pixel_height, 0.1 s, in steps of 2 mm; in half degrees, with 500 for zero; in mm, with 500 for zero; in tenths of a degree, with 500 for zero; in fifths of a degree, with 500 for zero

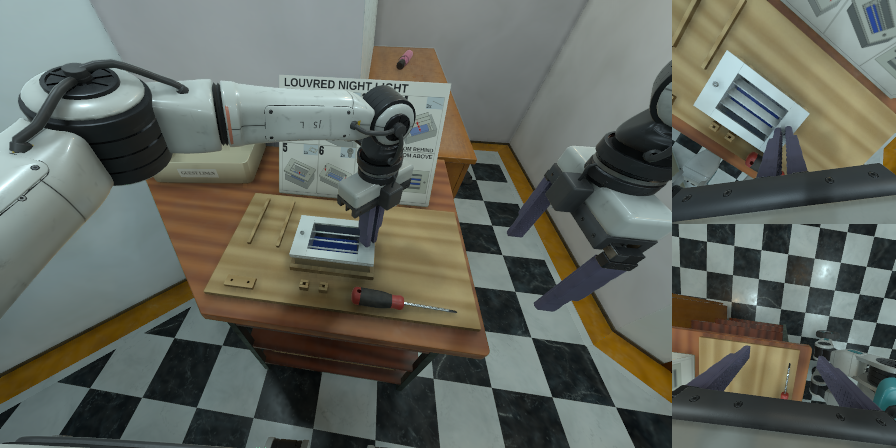R 303 339 222, 0 100 0, -15 0 -99, 123. L 67 419 338, 0 100 0, 79 0 61, 7. Base. Head 4 48. Camera 1298, 0 74 67, 100 0 0

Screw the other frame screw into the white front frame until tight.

R530262480 L367237440500559500493 B500500500
